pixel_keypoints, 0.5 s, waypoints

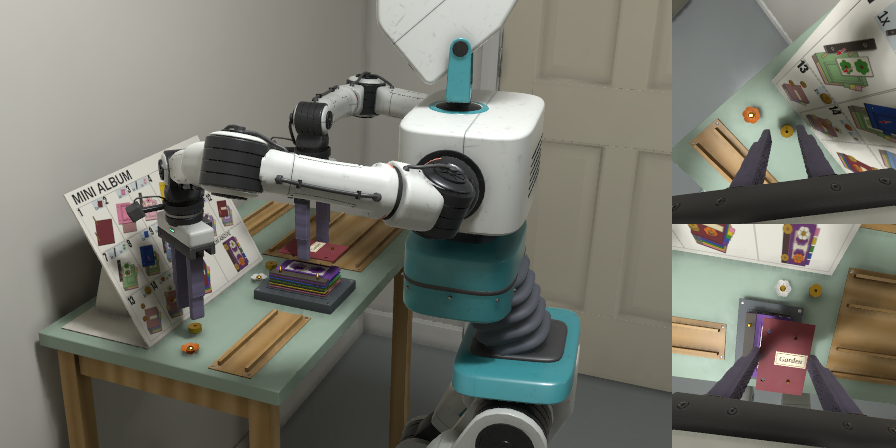R -45 43 1686, 0 93 37, 40 -34 85, 77. L -259 146 1512, 0 93 36, -59 -30 75, 41. Base. Camera 728, 0 -93 -36

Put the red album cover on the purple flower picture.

R468462484458561485478536483 L350528500 B500500500
